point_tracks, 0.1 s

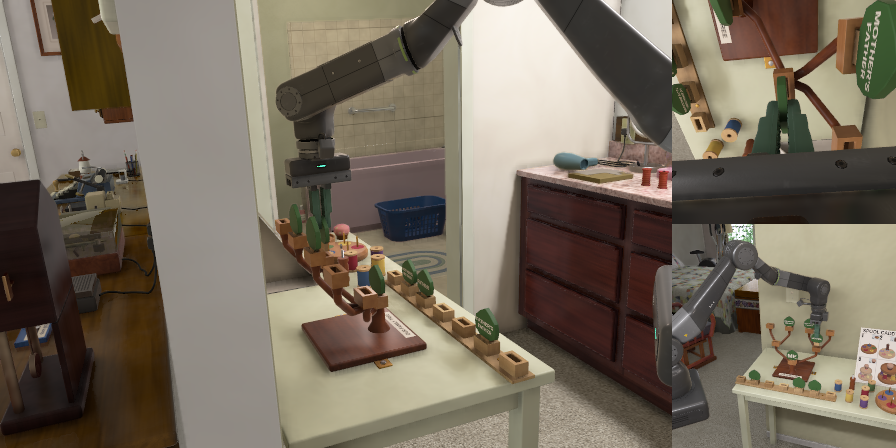R -26 -5 996, 7 96 26, -94 15 -30, 7. Base. Camera 448, -7 -96 -26
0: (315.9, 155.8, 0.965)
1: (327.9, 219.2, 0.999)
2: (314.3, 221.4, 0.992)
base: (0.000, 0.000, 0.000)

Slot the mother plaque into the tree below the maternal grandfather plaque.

0: (315.6, 157.9, 0.966)
1: (325.9, 221.5, 1.000)
2: (315.7, 223.1, 0.994)
